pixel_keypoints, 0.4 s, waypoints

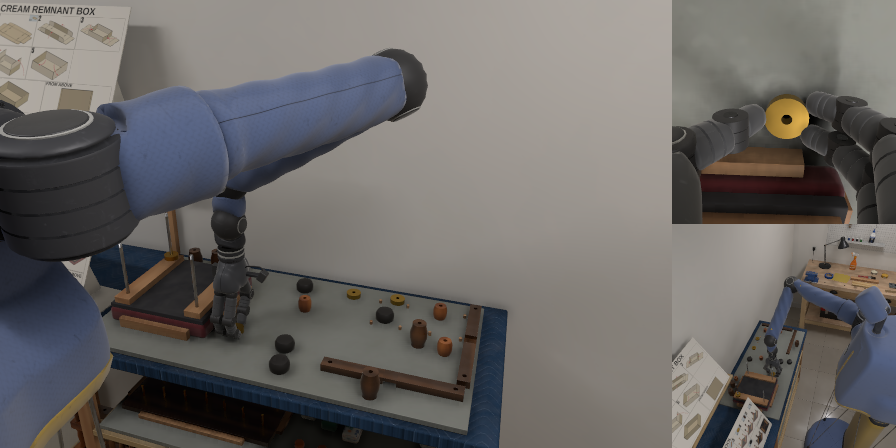R -237 237 1317, -1 91 41, -31 39 -87, 31, tips 0 -27 176, 15 27 178, -15 26 178. Base. Camera 801, 1 -91 -41

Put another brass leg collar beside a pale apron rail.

R397579499403639493397650505t500511497i500490498m500490497 B500500500
